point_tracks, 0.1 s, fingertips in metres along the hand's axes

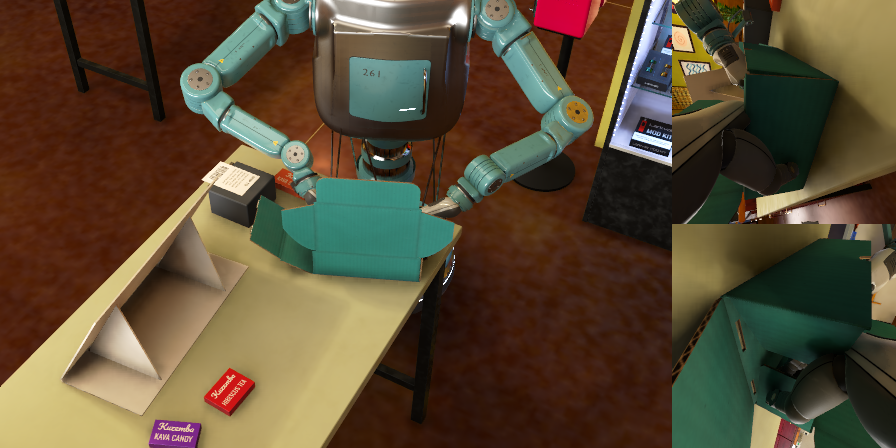R -28 64 1852, -23 96 -14, 97 22 -10, 0, tips 15 34 122, 21 46 123, 5 45 124. L 188 67 1845, -17 98 10, 98 17 -6, 3, tips 15 -40 122, 21 -58 124, 5 -58 125. Base. Camera 1385, -1 -71 -71
0: (334.6, 199.8, 1.868)
1: (317.8, 250.8, 1.853)
2: (326.6, 252.8, 1.851)
3 thumb: (0.015, 0.034, 0.122)
4 index: (0.021, 0.046, 0.123)
5 middle: (0.005, 0.045, 0.124)
10: (429.6, 199.8, 1.833)
11: (425.3, 254.2, 1.844)
12: (414.8, 252.4, 1.845)
13 thumb: (0.015, -0.040, 0.122)
14 index: (0.021, -0.058, 0.124)
15 middle: (0.005, -0.058, 0.125)
base: (0.000, 0.000, 0.000)

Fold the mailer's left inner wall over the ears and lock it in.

0: (335.0, 201.4, 1.872)
1: (318.2, 252.3, 1.857)
2: (326.9, 254.3, 1.855)
3 thumb: (0.015, 0.057, 0.113)
4 index: (0.018, 0.028, 0.112)
5 middle: (0.005, 0.042, 0.122)
10: (426.5, 204.8, 1.849)
11: (423.8, 258.8, 1.858)
12: (414.8, 257.6, 1.859)
13 thumb: (0.019, -0.064, 0.111)
14 index: (0.020, -0.044, 0.119)
15 middle: (0.004, -0.049, 0.121)
